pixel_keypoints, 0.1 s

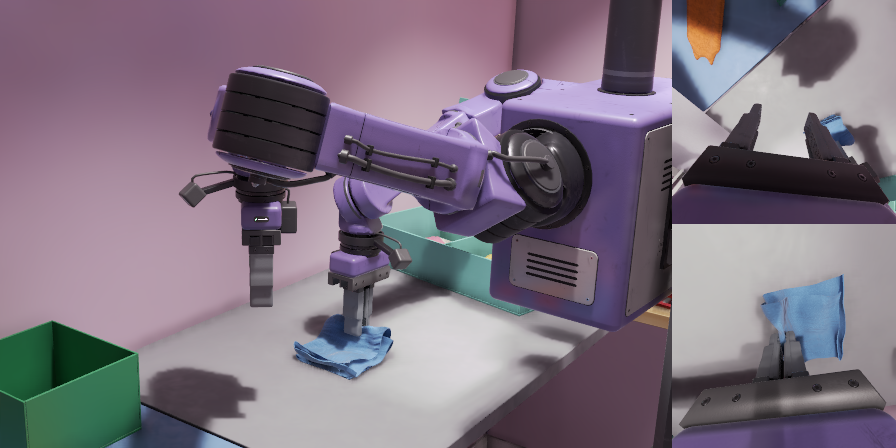R 32 158 1500, -4 97 26, -62 18 -76, 9. L -98 83 1257, -2 96 29, -9 -29 95, 61. Base. Camera 625, 2 -96 -29

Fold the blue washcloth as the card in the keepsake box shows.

R518514488521621489512627491 L424462500424578500425610500 B500500500
